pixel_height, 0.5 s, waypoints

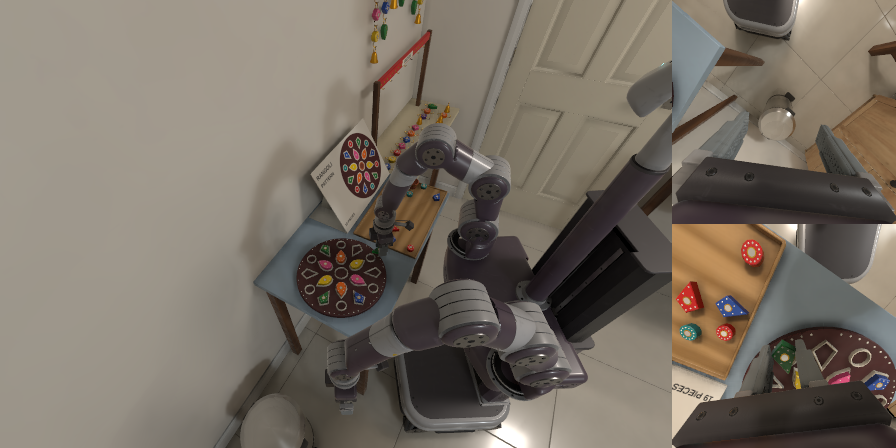R 122 958 693, 0 100 1, 17 1 -99, 33. L -16 896 210, 0 100 0, 2 0 -100, 94. Base. Camera 1030, -4 76 65, 100 5 0

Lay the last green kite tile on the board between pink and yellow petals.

R375266057498520500490 L345387134500500500500 B500500500
